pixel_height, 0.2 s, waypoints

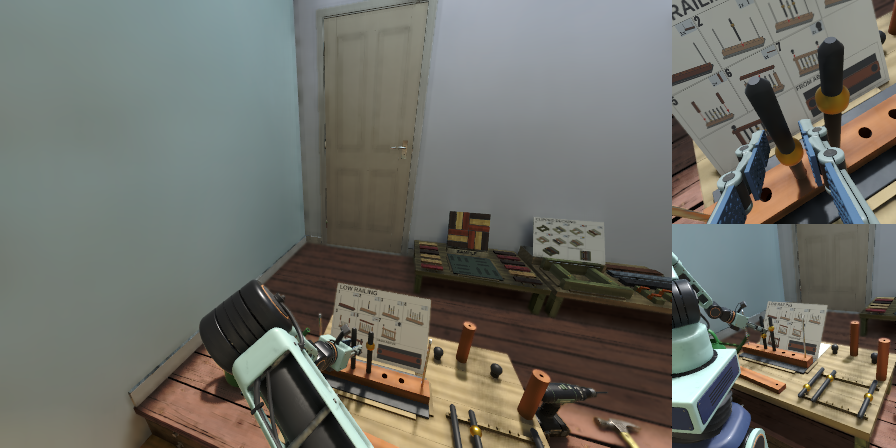R 60 696 613, 46 60 66, 81 2 -58, 36. Base. Camera 1066, 0 34 94, 100 0 0

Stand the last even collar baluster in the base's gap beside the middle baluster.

R351345371500500500501 B500500500
